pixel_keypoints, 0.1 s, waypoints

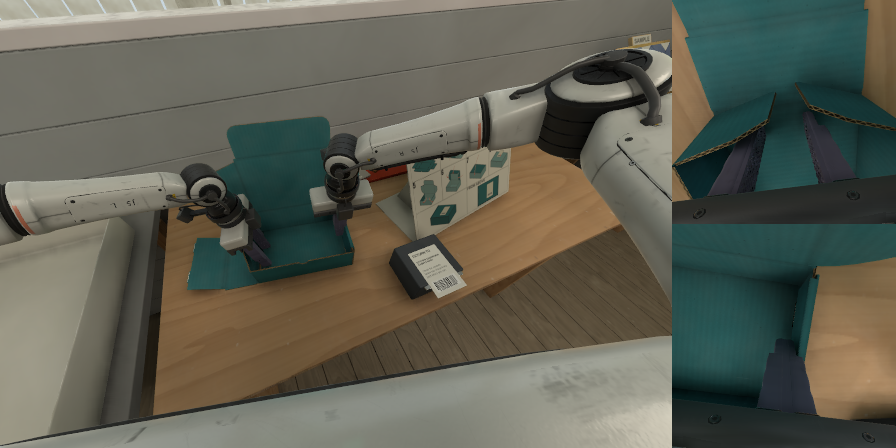R 9 16 611, -2 51 86, 98 -18 12, 0. L -190 79 605, 17 57 80, -22 -77 60, 44. Base. Head -8 52. Camera 1340, 0 -62 -78

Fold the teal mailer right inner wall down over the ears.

R508478542503515534510513533 L407516529426538523427567523 B500500500 E500499
